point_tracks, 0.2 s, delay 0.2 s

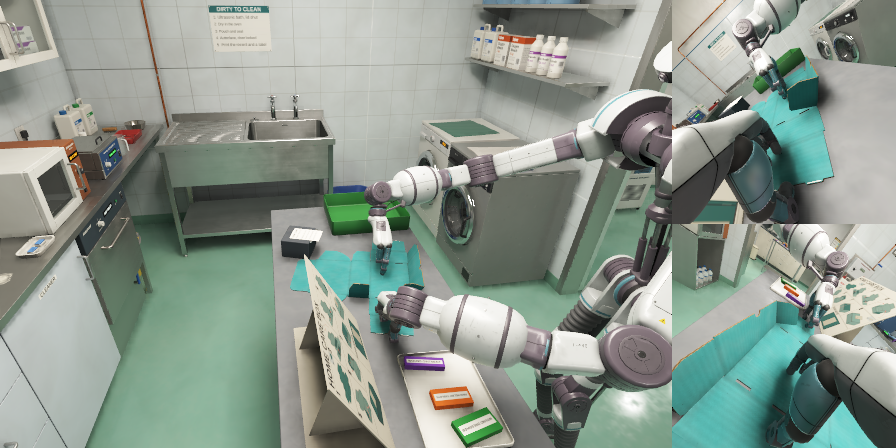R 169 139 1418, -1 87 50, -2 50 -87, 59, tips 20 5 153, 20 113 154, 9 54 91. L 152 308 1153, -10 80 60, 20 60 -77, 32, tips 23 -22 136, 24 -94 138, 8 -54 93. Base. Camera 843, 1 -87 -50
0: (383.2, 232.9, 1.358)
1: (379.9, 254.5, 1.452)
2: (381.7, 266.9, 1.384)
3: (0.020, 0.005, 0.153)
4: (0.020, 0.113, 0.154)
5: (0.009, 0.054, 0.091)
10: (393.3, 298.0, 1.082)
11: (388.2, 332.2, 1.133)
12: (383.0, 318.3, 1.173)
13: (0.023, -0.022, 0.136)
14: (0.024, -0.094, 0.138)
15: (0.008, -0.054, 0.093)
base: (0.000, 0.000, 0.000)

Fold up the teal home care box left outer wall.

0: (382.8, 237.4, 1.372)
1: (379.9, 258.8, 1.464)
2: (381.6, 270.9, 1.397)
3: (0.021, 0.005, 0.154)
4: (0.021, 0.110, 0.154)
10: (392.0, 297.7, 1.090)
11: (387.2, 331.6, 1.141)
12: (382.0, 317.7, 1.181)
13: (0.025, -0.022, 0.137)
14: (0.024, -0.095, 0.138)
